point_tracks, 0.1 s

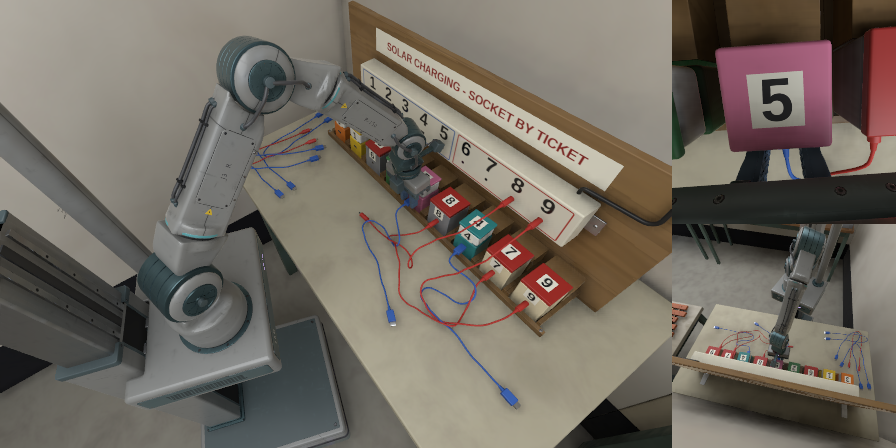R 195 -66 931, 21 52 83, 55 64 -54, 27. Base. Camera 784, -10 -59 -80
0: (406.3, 169.1, 0.832)
1: (402.3, 193.0, 0.944)
2: (413.9, 203.5, 0.919)
base: (0.000, 0.000, 0.000)

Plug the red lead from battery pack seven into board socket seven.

0: (406.3, 168.8, 0.831)
1: (402.3, 192.8, 0.943)
2: (414.0, 203.2, 0.918)
